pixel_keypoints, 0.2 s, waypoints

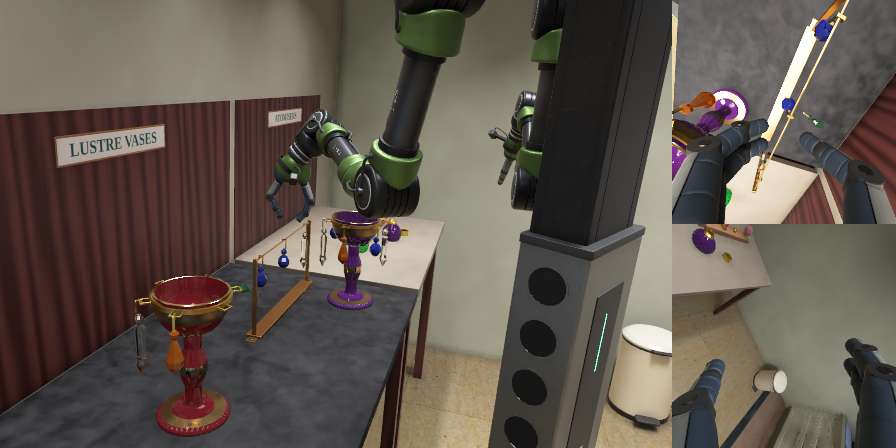R 539 -198 1637, 18 26 95, 45 -88 15, 126, tips 0 -75 146, 12 74 147, -12 74 147. L -117 -26 1351, -9 93 36, -100 -8 -5, 33, tips 0 26 145, 12 -25 146, -12 -24 147. Base. Camera 1395, 6 -96 -27

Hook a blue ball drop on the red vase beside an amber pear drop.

R678380500663433500682373500i500500500m500500500 L461422496448487497466489503t500500500i500501500m500500500 B500500500
